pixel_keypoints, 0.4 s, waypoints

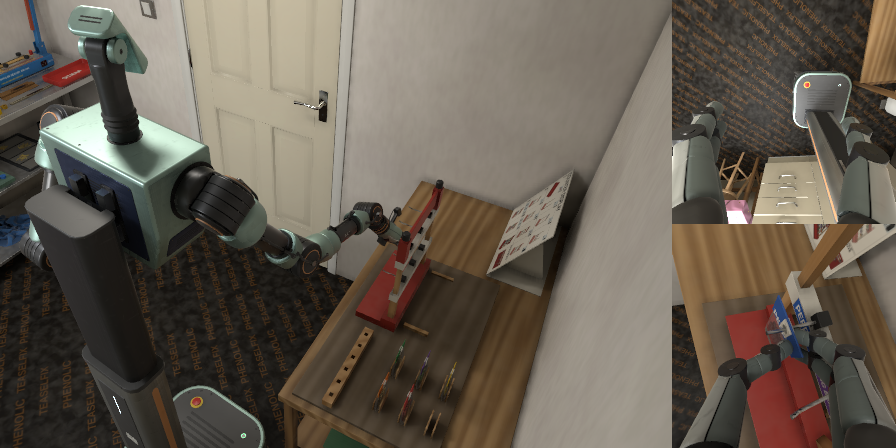R 223 73 1693, 55 44 70, 70 21 -68, 0, tips 0 1 141, 12 16 146, -12 17 147. L -566 38 1643, -9 73 68, 81 45 -38, 126, tips 0 75 145, 12 -74 147, -12 -74 147. Base. Camera 1329, 5 -75 -66

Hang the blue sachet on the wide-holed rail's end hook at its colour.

R550510500564532502571535498t500504498i500495498m500497499 L316474500 B500500500
